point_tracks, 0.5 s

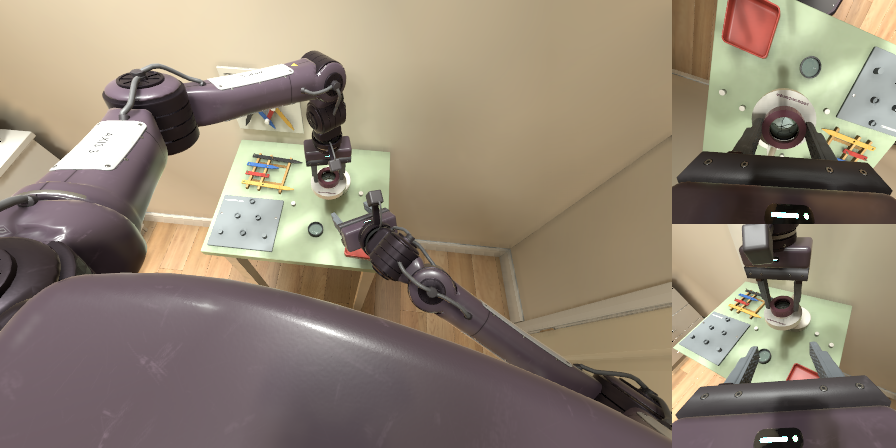R 37 -27 654, -30 -40 87, 93 -33 17, 72. L -20 -131 759, 0 47 88, -99 11 -6, 59. Camera 758, 0 -47 -88
0: (371.7, 233.4, 0.550)
1: (332.4, 218.0, 0.646)
2: (368.2, 205.4, 0.661)
10: (326.4, 143.2, 0.653)
11: (313.2, 176.5, 0.757)
12: (341.9, 173.6, 0.761)

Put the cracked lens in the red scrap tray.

0: (371.7, 233.5, 0.549)
1: (332.4, 218.1, 0.646)
2: (368.2, 205.5, 0.661)
10: (325.3, 137.6, 0.638)
11: (313.7, 172.2, 0.741)
12: (339.5, 169.6, 0.746)
